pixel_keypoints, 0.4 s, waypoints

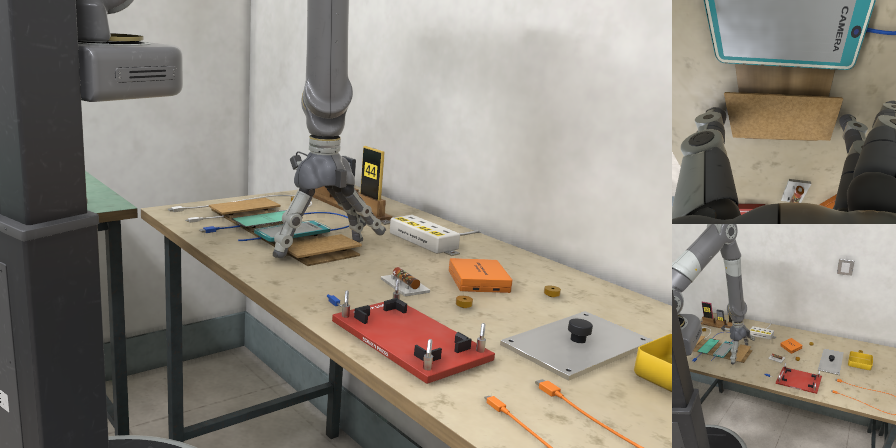R -29 30 1349, -4 95 30, 81 -14 56, 152, tips 0 -93 176, 30 123 158, 0 90 178, -30 123 158. Base. Camera 458, 5 -95 -30

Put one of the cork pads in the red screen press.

R486433500449531502517512498t500508500i500502499m500491500r500502499
